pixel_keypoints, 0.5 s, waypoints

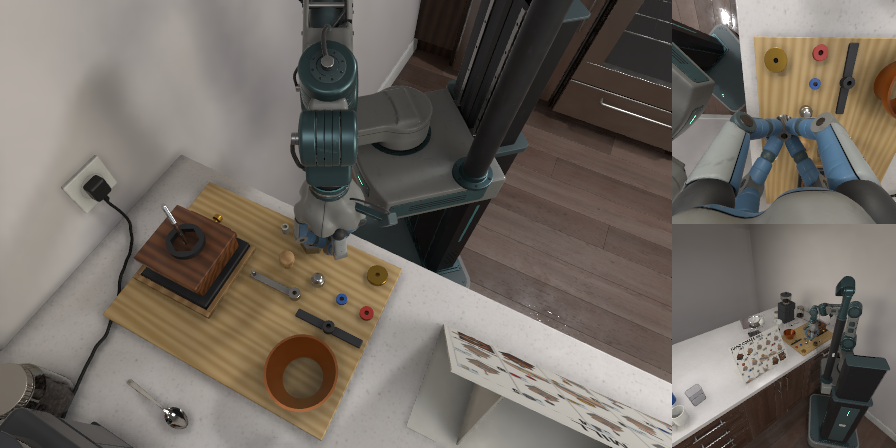R -11 25 764, 0 50 86, -95 27 -16, 13, tips 0 -16 156, 16 0 158, 0 16 157, -15 0 158. Base. Camera 1699, 1 -50 -87

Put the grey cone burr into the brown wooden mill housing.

R424422403441486416429490419t500509495i482500490m500483491r518500490 B500500500
